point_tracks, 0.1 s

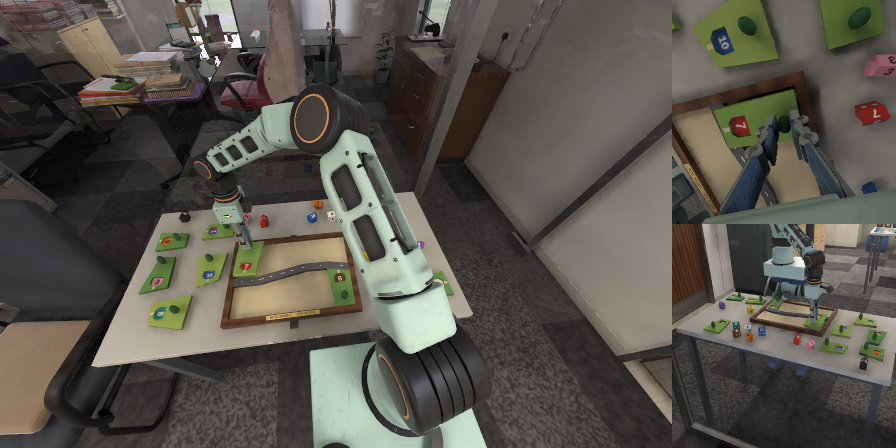R -290 54 752, 1 71 70, -13 -70 70, 18. Base. Camera 1411, 0 -64 -77
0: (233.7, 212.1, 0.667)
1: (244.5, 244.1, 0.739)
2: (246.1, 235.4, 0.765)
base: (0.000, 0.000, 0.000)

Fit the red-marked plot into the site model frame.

0: (234.0, 213.5, 0.672)
1: (244.9, 244.2, 0.746)
2: (246.2, 237.4, 0.767)
